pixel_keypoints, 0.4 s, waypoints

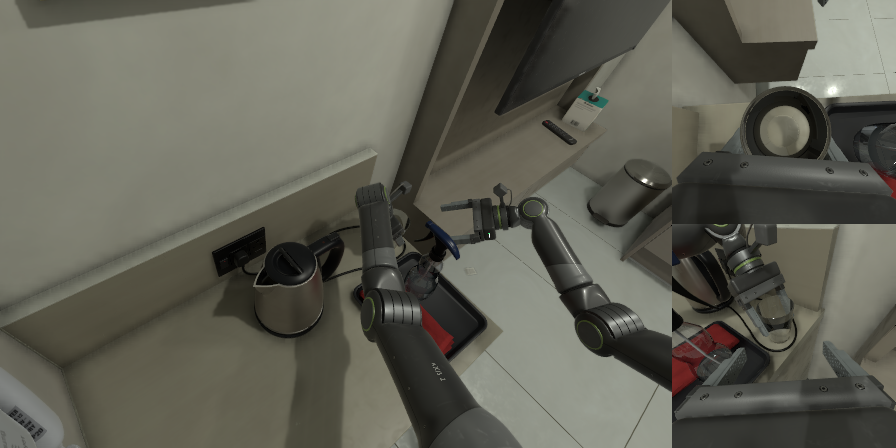R 296 -1 950, -90 12 42, 21 -74 65, 110. L 156 20 994, 34 37 86, 50 70 -51, 77. Camera 1531, 11 -63 -76

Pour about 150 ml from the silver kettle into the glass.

R655490500 L544485501567534494541487507
